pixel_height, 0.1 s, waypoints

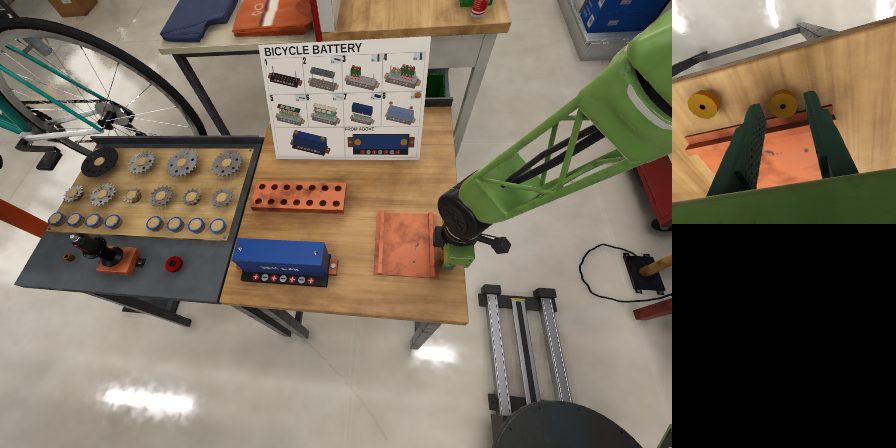R 174 710 275, 0 100 0, -11 0 -99, 38. Camera 727, -11 88 47, 99 12 0

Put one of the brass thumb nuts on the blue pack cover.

R444259006500500499500
